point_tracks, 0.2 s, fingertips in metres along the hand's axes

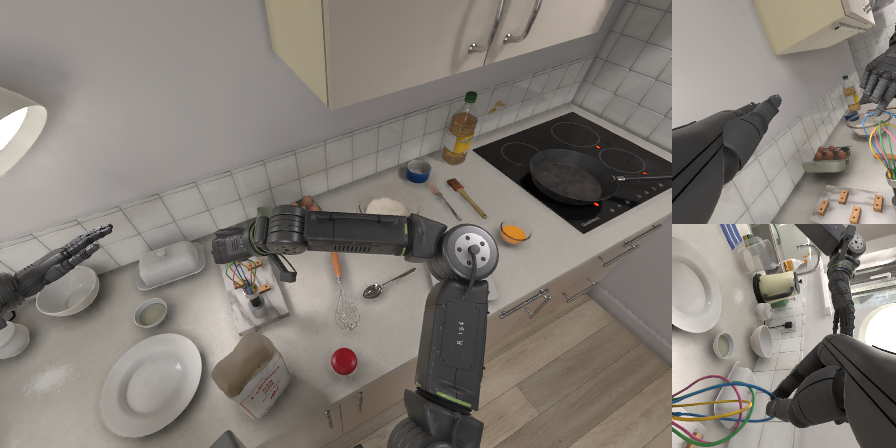R -218 66 681, -29 16 94, -94 15 -31, 0, tips 13 32 105, 14 43 106, 5 37 60, -8 34 53, -18 33 49. L -446 95 622, 56 30 77, -25 95 -19, 25, tips 46 -87 63, 23 -121 81, 3 -129 86, -15 -122 82, -33 -101 75. Base. Camera 836, -4 -66 -75
0: (229.3, 249.8, 0.568)
1: (235.4, 254.0, 0.684)
2: (225.4, 255.7, 0.678)
3 thumb: (0.013, 0.032, 0.105)
4 index: (0.014, 0.043, 0.106)
5 middle: (0.005, 0.037, 0.060)
6 ring: (-0.008, 0.034, 0.053)
7 little: (-0.018, 0.033, 0.049)
10: (17.8, 259.6, 0.529)
11: (96.0, 284.6, 0.618)
12: (105.0, 261.6, 0.626)
13 thumb: (0.046, -0.087, 0.063)
14 index: (0.023, -0.121, 0.081)
15 middle: (0.003, -0.129, 0.086)
16 ring: (-0.015, -0.122, 0.082)
17 little: (-0.033, -0.101, 0.075)
base: (0.000, 0.000, 0.000)

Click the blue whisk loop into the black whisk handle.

0: (228.7, 251.0, 0.571)
1: (235.2, 254.9, 0.687)
2: (225.3, 256.6, 0.681)
3 thumb: (0.013, 0.038, 0.104)
4 index: (0.015, 0.041, 0.105)
10: (17.8, 259.6, 0.529)
11: (96.0, 284.6, 0.618)
12: (104.9, 261.6, 0.626)
14 index: (0.023, -0.121, 0.080)
16 ring: (-0.014, -0.121, 0.082)
17 little: (-0.033, -0.102, 0.072)
